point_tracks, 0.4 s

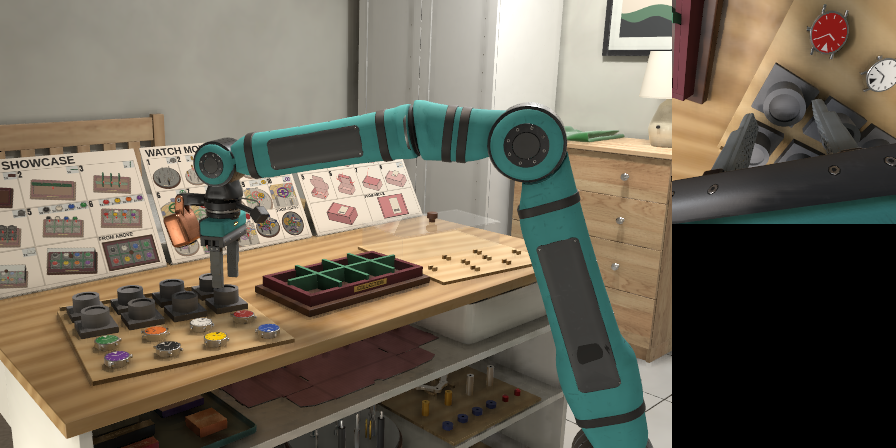R -214 101 1340, -1 97 24, -26 23 -94, 59. Base. Camera 485, 1 -97 -23
0: (222.6, 214.8, 1.311)
1: (232.8, 269.1, 1.377)
2: (215.9, 281.3, 1.303)
base: (0.000, 0.000, 0.000)

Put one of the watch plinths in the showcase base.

0: (222.8, 220.8, 1.314)
1: (233.0, 274.7, 1.380)
2: (216.2, 287.2, 1.305)
